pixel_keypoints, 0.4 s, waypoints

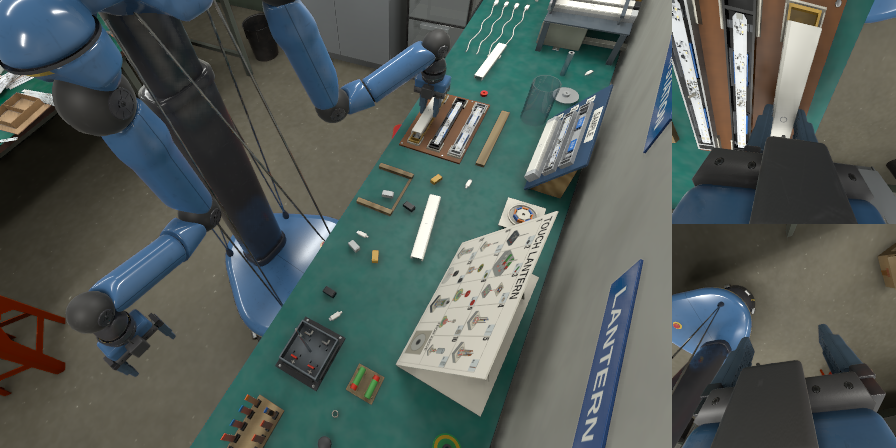R -420 288 882, 10 58 81, -61 67 -41, 94. L 296 -361 1230, 12 54 83, -86 -36 36, 32. Base. Camera 908, -12 -54 -83

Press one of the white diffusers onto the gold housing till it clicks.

R287660500 L595285506585330504598335507 B500500500
